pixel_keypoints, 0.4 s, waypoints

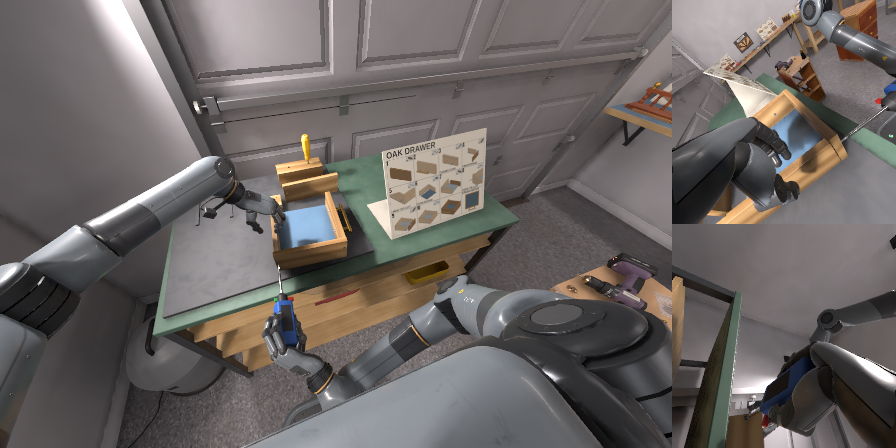R -130 244 566, -26 -73 63, -80 -20 -57, 36, tips 17 23 123, 26 73 125, 6 77 124, -15 69 121. L -205 14 681, -1 68 73, -98 15 -15, 30, tips 17 -23 123, 26 -70 125, 6 -70 125, -15 -70 121. Base. Camera 634, 0 -66 -75

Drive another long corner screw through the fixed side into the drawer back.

R454724499455642492440643507t506544481i497470490m500484495r500500500 L415473466418522466438515469t500500500i500500500m500500500r500500500 B500500500
